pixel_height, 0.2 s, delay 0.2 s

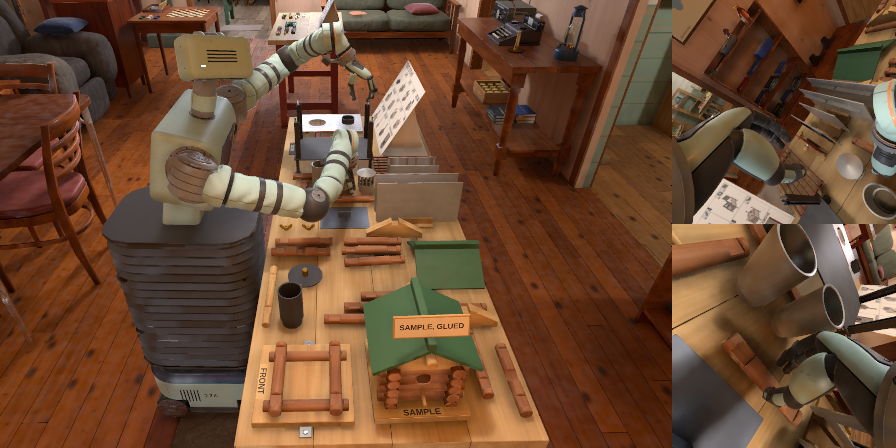R 50 788 1318, 20 94 -26, 0 27 96, 30, tips 13 18 104, 18 61 105, 3 61 105. L 79 506 1410, 0 100 0, -97 0 26, 33, tips 13 -17 105, 18 -62 105, 4 -62 105. Base. Camera 836, 0 58 82, 100 0 0

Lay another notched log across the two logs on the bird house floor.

R350195023501499499499t500500500m500500500 L360097330500500500501t500501499i500500500m500500500
